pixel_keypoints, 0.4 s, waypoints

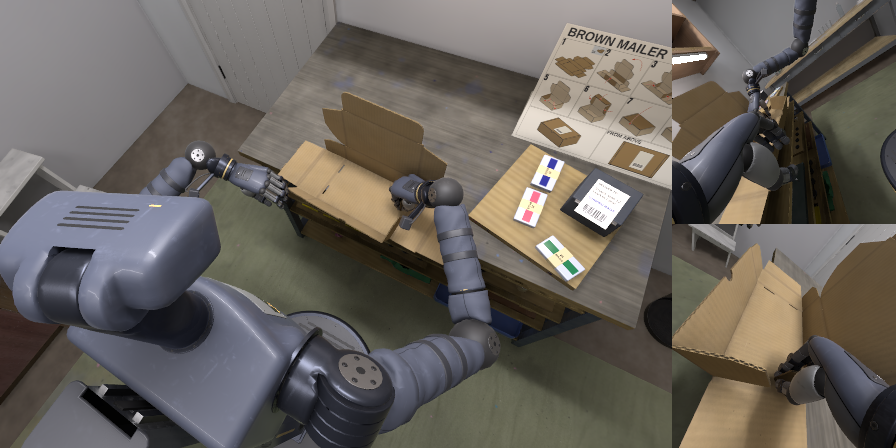R 181 -48 1004, 12 39 91, -66 -66 36, 0, tips 13 39 123, 21 51 126, 4 53 124, -13 53 121, -28 53 109. L -168 -57 993, 48 49 73, -81 -8 58, 34, tips 15 -23 124, 21 -71 125, 4 -71 125, -12 -72 121, -28 -74 109. Base. Camera 1722, -11 -42 -90

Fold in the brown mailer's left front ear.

R565450521566486517561479517t504515495i499490496m500498500r500498500l500499500 L417421555443458540453457541t500500500i500500500m500500500r500500500l500500500 B500500500
